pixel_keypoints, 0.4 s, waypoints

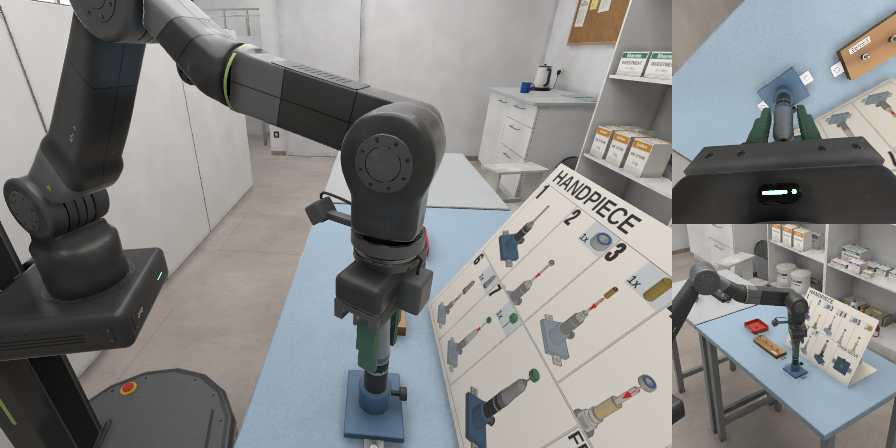R 48 139 392, 0 89 46, 58 -37 73, 37. Camera 1254, 0 -89 -45

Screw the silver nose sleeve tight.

R548548500536688535545673466
